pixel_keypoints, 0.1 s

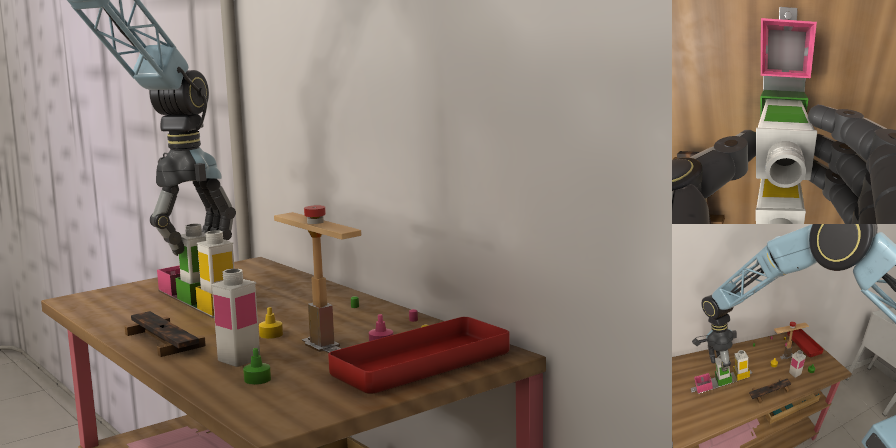R -268 30 1840, 6 97 22, 83 -17 53, 43, tips 0 -34 175, 30 31 178, 0 33 178, -30 31 178. Camera 516, -5 -98 -21

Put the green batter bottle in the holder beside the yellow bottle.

R352430500346527502370520499t500503499i500499500m500498500r500499500
